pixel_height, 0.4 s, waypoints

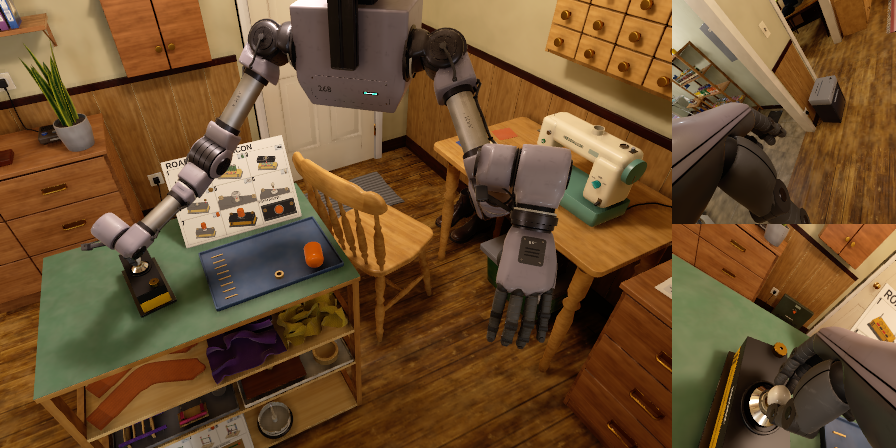R -651 923 961, 0 100 0, -23 0 97, 20, tips 15 29 124, 22 64 125, 5 63 125, -12 43 55, -28 40 51. L 236 579 460, 0 100 0, 34 0 94, 96, tips 15 12 123, 26 -105 124, 5 -106 125, -16 -106 122, -40 -102 103. Base. Camera 1050, -3 65 76, 100 5 0

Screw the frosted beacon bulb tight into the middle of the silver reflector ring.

R135257126500469500503t500498500i500502500m500502500r500499501l500499501 L501306470 B500500500
